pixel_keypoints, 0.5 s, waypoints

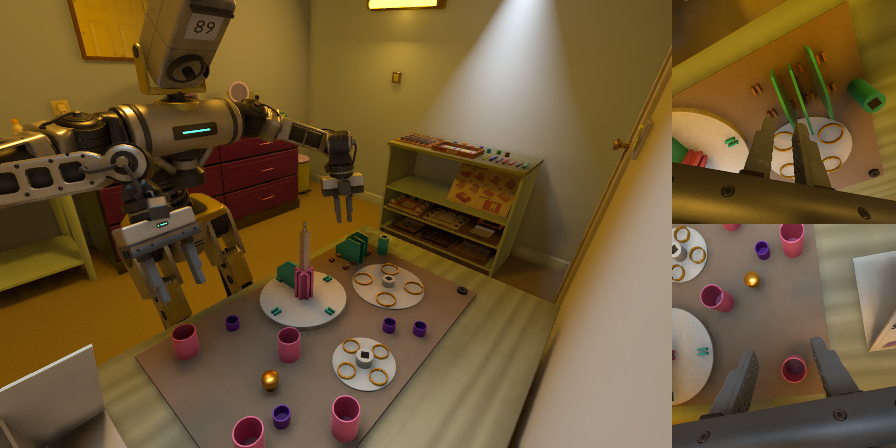R -258 103 546, 29 94 20, -59 34 -73, 53. L 23 -18 927, 7 94 34, 98 -12 13, 18. Base. Camera 547, 6 -89 -46

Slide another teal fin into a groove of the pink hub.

R317490500 L520431535525488549516493530 B500500500
